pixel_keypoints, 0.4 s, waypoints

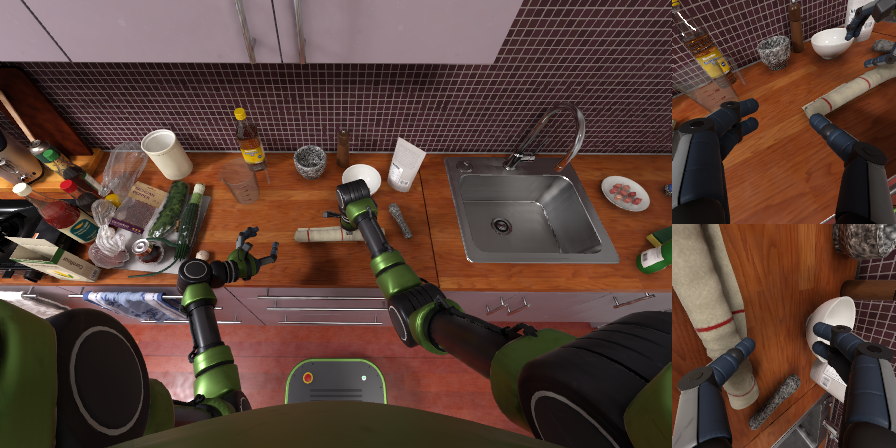R 44 -38 1004, 0 -14 99, 0 -99 -14, 64, tips 0 -41 145, 12 40 147, -12 39 147. L -220 47 891, 31 -55 78, 85 52 3, 56, tips 0 37 145, 12 -36 147, -12 -36 146. Base. Head 0 60. Camera 1828, 0 -50 -87

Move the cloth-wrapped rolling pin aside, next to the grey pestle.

R507485498506507494506467505t500500501i500500500m500500500 L392586465431550449406534472t500501500i500499500m500500500 B500500500 E500500
